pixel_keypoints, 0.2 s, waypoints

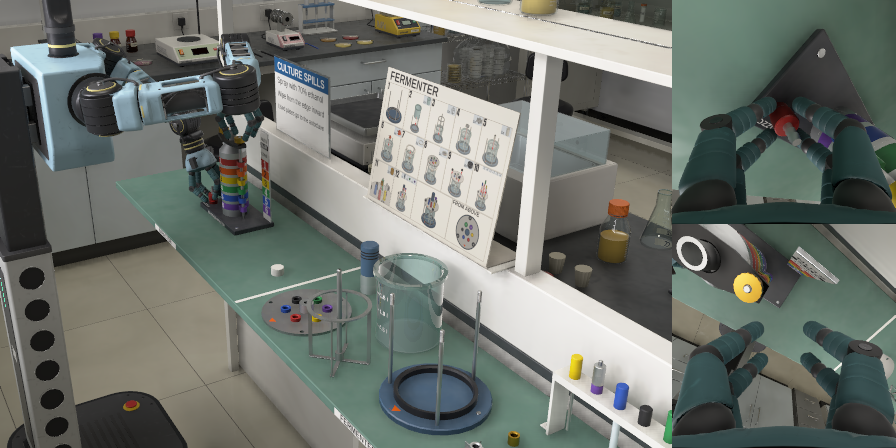R -245 -233 2121, 1 91 41, 90 17 -40, 36, tips 19 -27 131, 19 26 131, -19 25 131, -19 -25 131. L -355 -84 2378, 31 92 23, 91 -22 -34, 14, tips 19 15 131, 19 -15 131, -19 -15 131, -19 15 131. Base. Camera 925, 0 -91 -41

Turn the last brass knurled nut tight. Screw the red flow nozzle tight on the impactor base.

R411311470403379471423383470t500500500i500500500m500500500r500500500 L362396500383451505369459495t500500500i500499500m500500500r500500500 B500500500
